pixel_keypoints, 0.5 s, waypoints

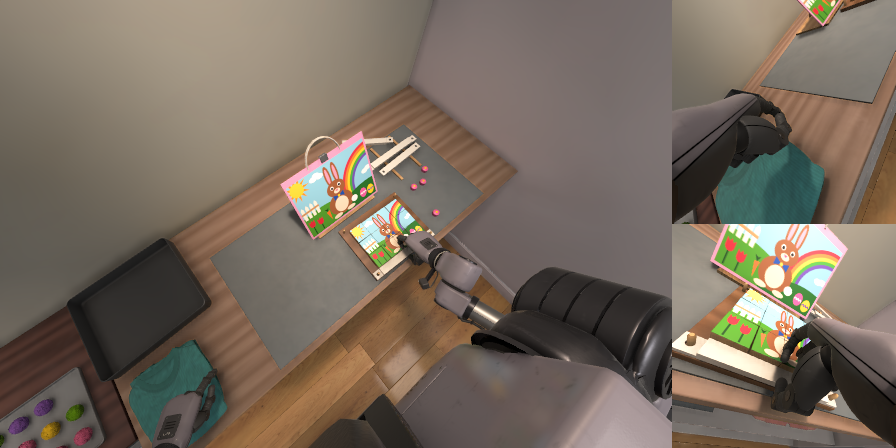R 231 89 811, -8 29 95, -44 -87 23, 14, tips 15 26 109, 22 64 110, 5 45 64, -12 42 57, -27 39 53. L -318 442 615, 1 37 93, 13 92 -37, 0, tips 33 -78 94, 26 -110 122, 5 -40 64, -11 -37 58, -27 -36 54. Base. Head -39 69. Camera 828, 0 -36 -93

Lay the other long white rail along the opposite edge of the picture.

R586525479572542483568532481t500501500i500503499m500499509r500498508l500498506 Lt500499499i500501500m500500500r500500501l500500500
